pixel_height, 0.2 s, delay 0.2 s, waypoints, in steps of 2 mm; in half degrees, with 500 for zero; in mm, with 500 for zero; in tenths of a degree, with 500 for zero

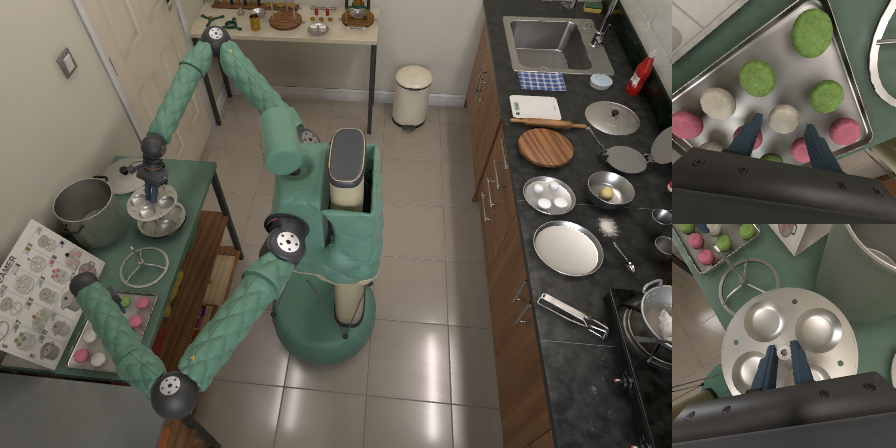R -737 1341 1142, -24 87 -44, -88 0 48, 19. L -800 1448 704, 0 100 0, 76 0 65, 58. Base. Camera 2274, -2 80 60, 100 2 0

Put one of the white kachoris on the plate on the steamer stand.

R139208484500500500482 L112315412500500500500 B500500500
